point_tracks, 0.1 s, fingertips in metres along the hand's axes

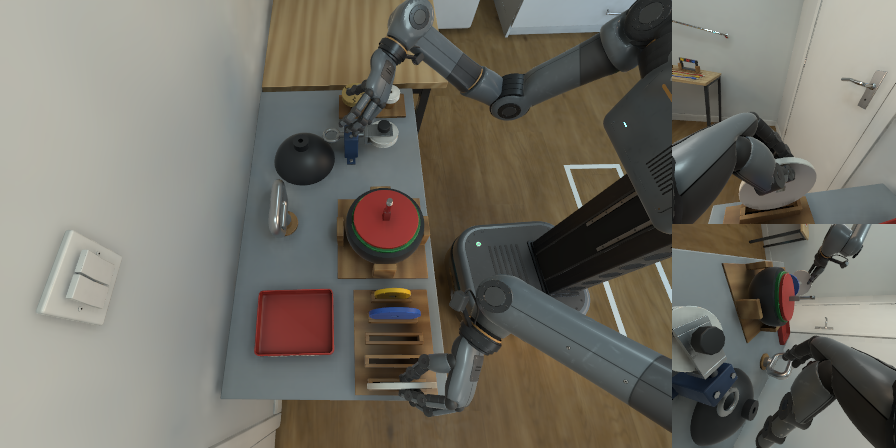R 38 -270 789, -71 31 63, 3 91 -42, 96, tips 17 -13 122, 29 106 123, 6 107 125, -18 107 121. L 123 278 566, -73 38 56, -9 -87 48, 4, tips 16 -34 123, 24 -53 125, 6 -54 124, -13 -55 121. Camera 774, -4 -42 -91
0: (392.7, 79.5, 0.714)
1: (349.8, 90.8, 0.813)
2: (352.4, 128.4, 0.765)
3 thumb: (0.017, -0.013, 0.122)
4 index: (0.029, 0.106, 0.123)
5 middle: (0.006, 0.107, 0.125)
6 ring: (-0.018, 0.107, 0.121)
10: (476.2, 377.7, 0.499)
11: (406.2, 378.8, 0.572)
12: (409.0, 394.3, 0.560)
13 thumb: (0.016, -0.034, 0.123)
14 index: (0.024, -0.053, 0.125)
15 middle: (0.006, -0.054, 0.124)
16 ring: (-0.013, -0.055, 0.121)

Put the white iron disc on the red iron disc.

0: (393.5, 78.8, 0.713)
1: (350.4, 90.2, 0.813)
2: (353.0, 127.7, 0.764)
10: (488.5, 375.8, 0.461)
11: (411.7, 376.0, 0.534)
12: (414.1, 389.9, 0.525)
13 thumb: (0.022, -0.068, 0.106)
14 index: (0.022, -0.031, 0.114)
15 middle: (0.006, -0.044, 0.119)
16 ring: (-0.013, -0.049, 0.118)
